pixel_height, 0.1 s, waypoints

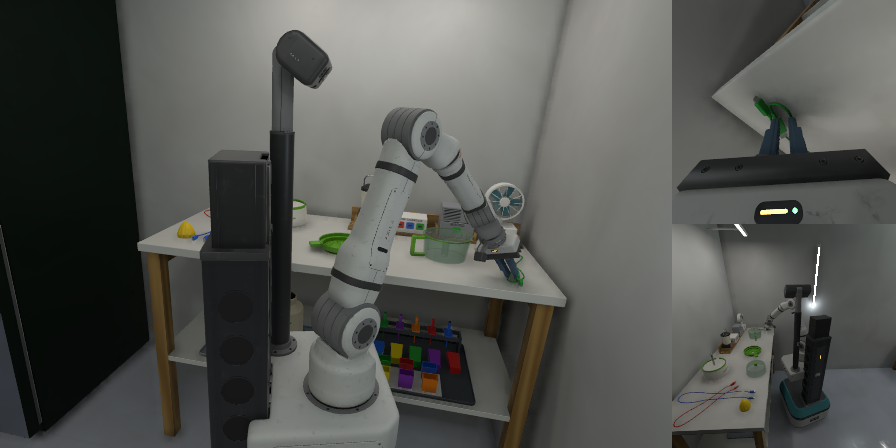R 526 430 1012, 59 80 13, -66 37 65, 12. Base. Camera 452, 2 30 95, 100 -6 0

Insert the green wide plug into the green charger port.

R510272021503501504497 B501500500
